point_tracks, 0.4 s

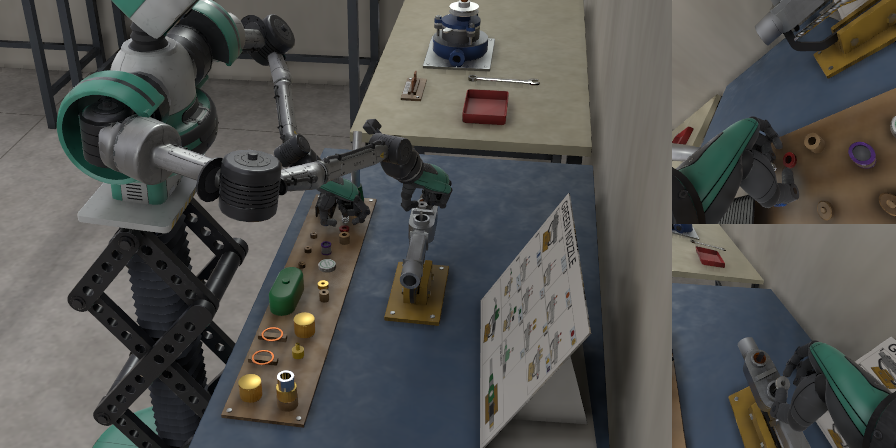R 174 -34 1908, -5 72 69, 89 -27 36, 9, tips 18 29 107, 18 62 108, 7 43 68, -10 41 61, -21 40 55. L 19 5 2174, 6 84 53, -100 7 -1, 19, tips 17 -23 107, 17 -71 108, 6 -44 74, -10 -41 66, -22 -39 60. Base. Camera 1969, -3 -85 -53
0: (429.0, 160.3, 1.825)
1: (415.5, 208.1, 1.902)
2: (427.9, 204.3, 1.913)
3: (0.018, 0.029, 0.107)
4: (0.018, 0.062, 0.108)
5: (0.007, 0.043, 0.068)
6: (-0.010, 0.041, 0.061)
7: (-0.021, 0.040, 0.055)
10: (340.8, 179.4, 2.110)
11: (335.0, 225.6, 2.173)
12: (352.0, 224.3, 2.174)
13: (0.017, -0.023, 0.107)
14: (0.017, -0.071, 0.108)
15: (0.006, -0.044, 0.074)
16: (-0.010, -0.041, 0.066)
17: (-0.022, -0.039, 0.060)
base: (0.000, 0.000, 0.000)

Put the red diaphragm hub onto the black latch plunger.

0: (428.9, 165.2, 1.828)
1: (416.3, 212.0, 1.908)
2: (427.2, 208.6, 1.916)
3: (0.018, 0.031, 0.106)
4: (0.018, 0.059, 0.106)
5: (0.007, 0.043, 0.069)
10: (340.8, 179.4, 2.110)
11: (335.0, 225.6, 2.173)
12: (352.0, 224.4, 2.174)
17: (-0.021, -0.039, 0.059)
